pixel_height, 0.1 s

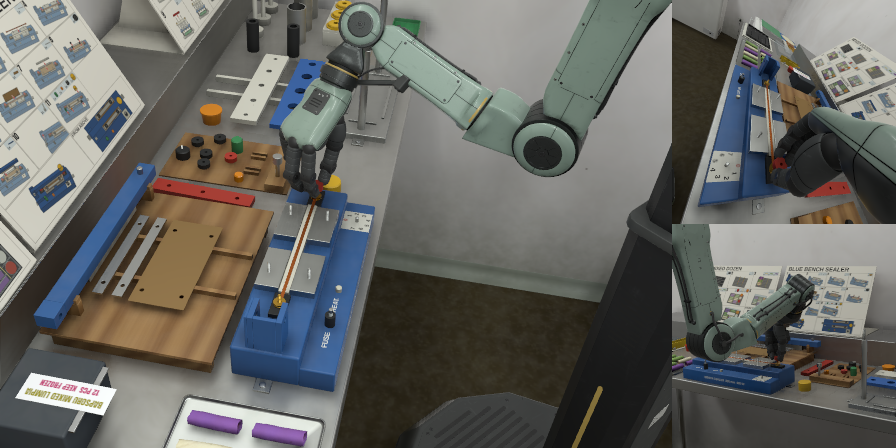R -1 752 997, 0 100 0, -65 0 -76, 15, tips 20 38 149, 31 73 150, 8 71 150, -13 52 67. Base. Camera 855, 3 65 76, 100 -4 0

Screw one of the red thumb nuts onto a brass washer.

R315181100500500500485t500515496i499493498m499492497r500500500 B500500500
